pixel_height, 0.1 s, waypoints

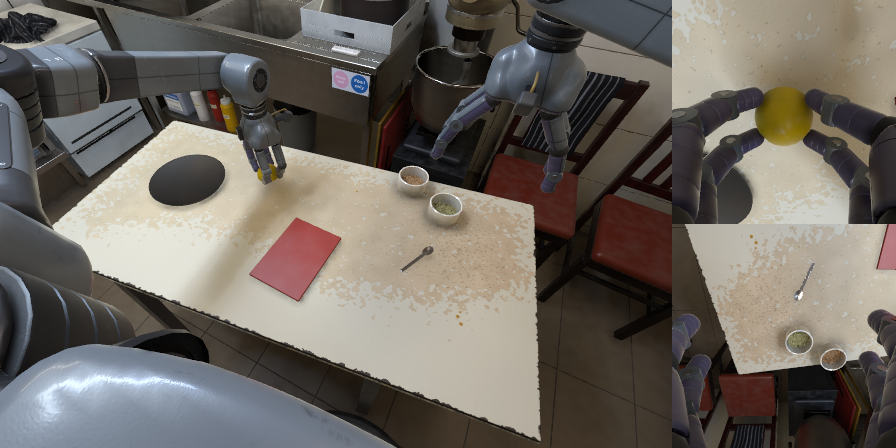R 258 345 411, 0 100 0, -89 0 46, 151, tips 22 -87 176, 22 87 176, -22 87 176, -22 -87 176. L -190 606 672, 0 100 0, 54 0 -84, 37, tips 22 28 176, 22 -28 175, -22 -29 176, -22 29 175. Camera 673, 0 78 62, 100 0 0

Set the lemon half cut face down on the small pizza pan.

R493157328 L248168066500500501485t500493498i500510497m500512497r500488497
